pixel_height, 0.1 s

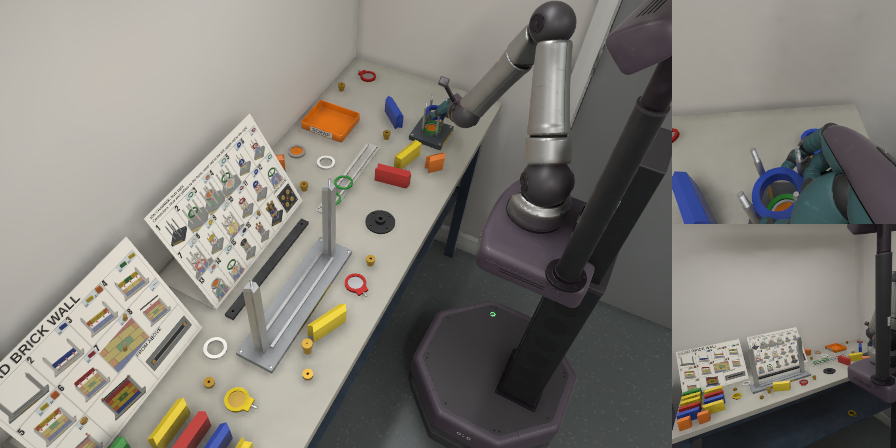R 315 1158 1455, -53 72 46, 66 0 75, 31, tips 15 14 124, 14 77 125, 7 45 63, -11 43 56, -22 41 51. Base. Camera 1258, 0 76 65, 100 0 0

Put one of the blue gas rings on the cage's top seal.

R434117070500500500485t502530493i505470492m500500500r500500500l501499501 B500500500
